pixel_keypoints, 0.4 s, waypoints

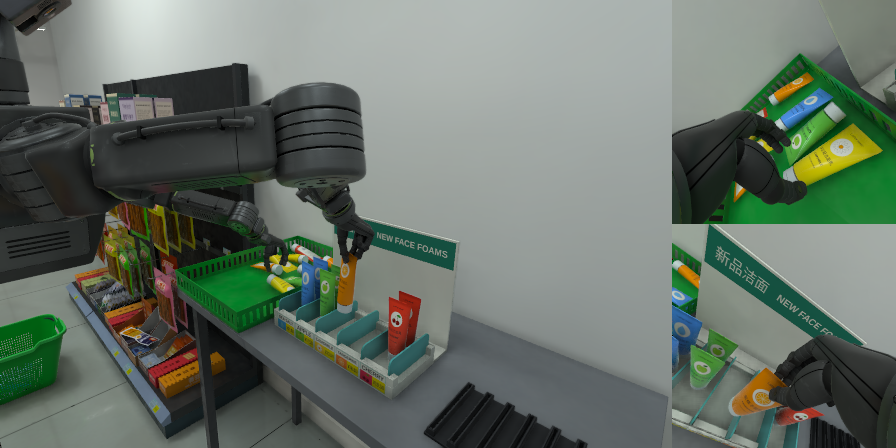R 30 72 796, -9 94 32, 79 -13 60, 3, tips 13 31 105, 19 47 105, 5 46 106, -9 35 47, -18 35 43. L -184 126 1122, -1 94 33, -60 26 -75, 44, tips 13 -11 104, 20 -67 105, 5 -67 106, -8 -34 55, -18 -33 50. Base. Camera 535, 1 -96 -28

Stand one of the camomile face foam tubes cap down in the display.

R542488513538568512543564509t502517494i499493497m499490495r500500500l500500500 L445508512434566512451556517t500501500i500499499m500499499r500500500l500500500 B500500500
